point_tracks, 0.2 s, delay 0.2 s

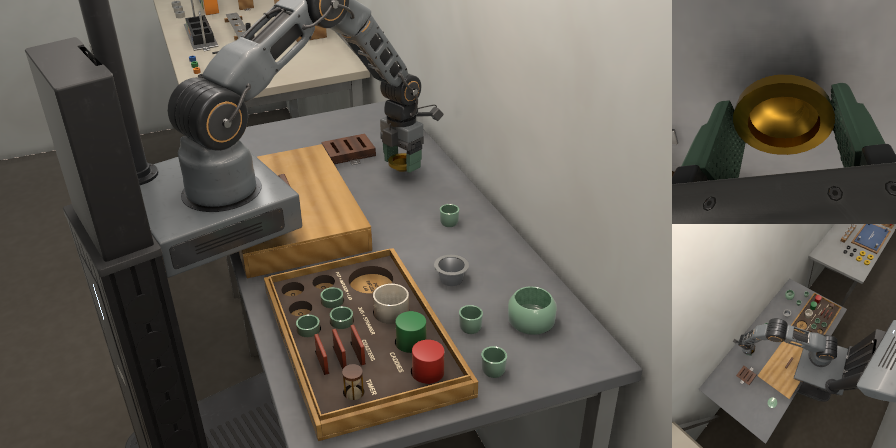R 160 -155 1829, 7 84 55, 64 38 -67, 67. Base. Camera 1725, -7 -83 -55
0: (400.4, 113.5, 1.764)
1: (389.1, 153.1, 1.858)
2: (414.0, 164.9, 1.800)
base: (0.000, 0.000, 0.000)

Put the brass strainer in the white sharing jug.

0: (398.7, 99.5, 1.677)
1: (390.0, 141.1, 1.773)
2: (410.1, 154.5, 1.712)
